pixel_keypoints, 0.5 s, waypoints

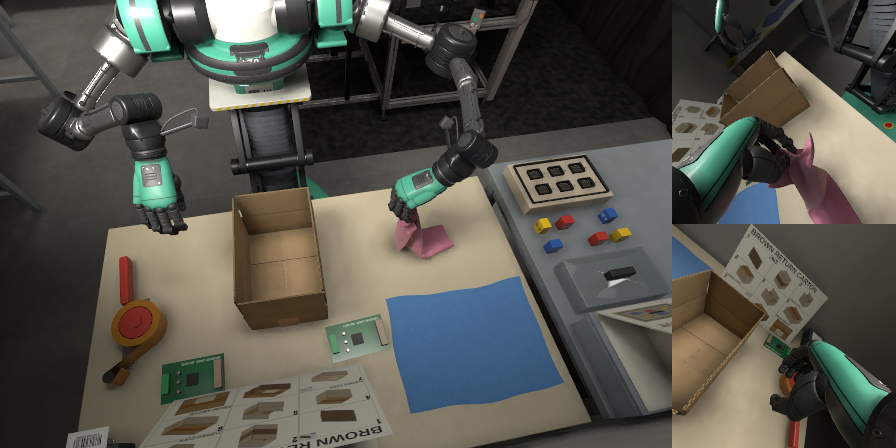R -319 -16 772, -1 51 86, 16 85 -50, 34, tips 15 22 124, 21 71 125, 4 71 125, -12 71 122, -27 74 109. L 162 -40 878, 0 51 86, 99 -15 9, 0, tips 17 -48 121, 29 -56 125, 4 -55 125, -13 -51 122, -28 -53 109. Base. Camera 1711, 0 -51 -86

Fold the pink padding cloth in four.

R323434500t500500500i500500500m500500500r500500500l500500500 L560443534557486530548488530t503471482i491517492m500510495r500499500l500500500 B500500500
